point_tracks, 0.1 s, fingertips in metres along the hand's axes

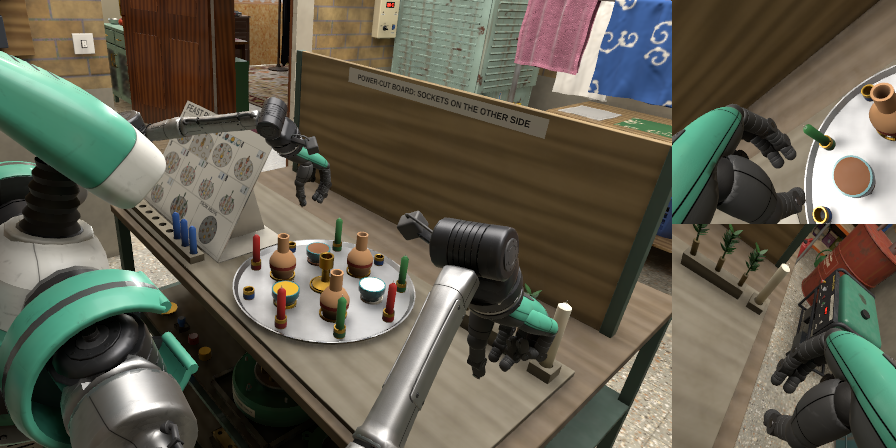R 190 170 614, -8 89 44, 83 -19 53, 23, tips 15 28 124, 24 66 125, 6 66 125, -10 40 66, -22 39 59. L -57 -57 1120, -10 87 48, -73 27 -63, 27, tips 15 -26 124, 24 -68 125, 6 -68 126, -10 -40 65, -22 -39 59. Base. Camera 620, 7 -89 -45
0: (512.5, 279.1, 0.561)
1: (477.8, 367.4, 0.603)
2: (501.1, 355.5, 0.626)
3 thumb: (0.015, 0.028, 0.124)
4 index: (0.024, 0.066, 0.125)
5 middle: (0.006, 0.066, 0.125)
6 ring: (-0.010, 0.040, 0.066)
7 little: (-0.022, 0.039, 0.059)
10: (313.8, 146.9, 1.062)
11: (301.6, 200.0, 1.105)
12: (317.6, 195.0, 1.135)
13 thumb: (0.015, -0.026, 0.124)
14 index: (0.024, -0.068, 0.125)
15 middle: (0.006, -0.068, 0.126)
16 ring: (-0.010, -0.040, 0.065)
17 little: (-0.022, -0.039, 0.059)
base: (0.000, 0.000, 0.000)

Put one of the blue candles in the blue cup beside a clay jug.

0: (512.3, 278.8, 0.561)
1: (477.9, 367.1, 0.603)
2: (501.0, 355.3, 0.625)
4 index: (0.023, 0.066, 0.125)
5 middle: (0.006, 0.067, 0.125)
7 little: (-0.021, 0.039, 0.059)
10: (291.2, 148.7, 1.039)
11: (278.6, 202.3, 1.083)
12: (297.5, 198.5, 1.109)
13 thumb: (0.015, -0.025, 0.124)
17 little: (-0.021, -0.040, 0.059)
